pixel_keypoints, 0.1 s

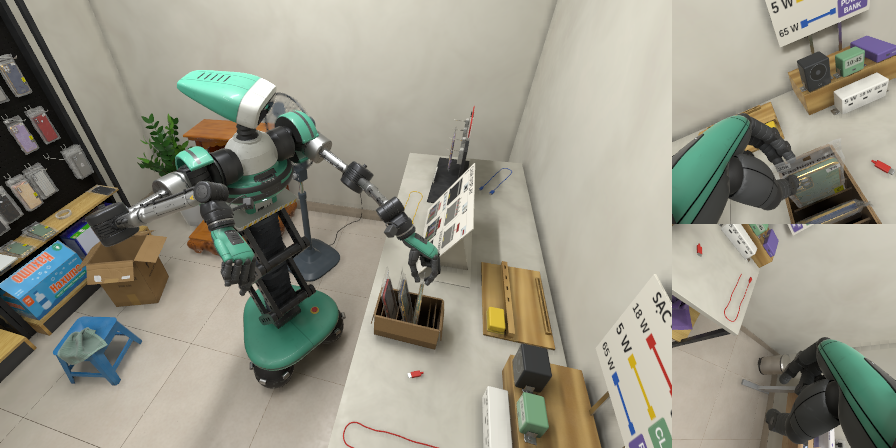R -235 144 807, -22 94 27, 81 33 -48, 19, tips 15 23 124, 15 71 126, 6 43 74, -10 40 66, -21 39 59. L 249 158 995, 1 94 34, -95 -10 29, 11, tips 15 -34 124, 24 -61 125, 7 -58 125, -10 -40 66, -22 -39 60. Base. Camera 1828, -5 -77 -63

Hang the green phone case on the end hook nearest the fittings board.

R407519500393584502406596498t500500500i500500500m499500500r500500499l501500499 L588523500581579499588581501t500496500i500503500m500505500r500500500l500500500 B500500500
